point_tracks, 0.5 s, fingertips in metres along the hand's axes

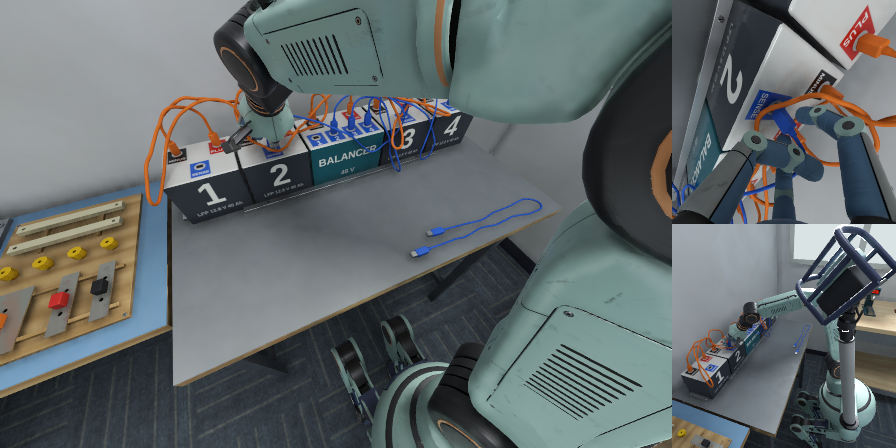R -148 -193 501, -25 3 97, -33 -94 -5, 34, tips 0 28 102, 20 11 147, -20 11 147. Base. Camera 448, 0 -59 -81
0: (266.1, 108.6, 0.385)
1: (273.0, 148.4, 0.502)
2: (264.8, 125.3, 0.499)
3 thumb: (0.000, 0.028, 0.102)
4 index: (0.020, 0.011, 0.147)
5 middle: (-0.020, 0.011, 0.147)
base: (0.000, 0.000, 0.000)

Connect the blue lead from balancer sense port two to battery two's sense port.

0: (257.9, 83.3, 0.372)
1: (270.5, 139.0, 0.484)
2: (262.6, 117.9, 0.491)
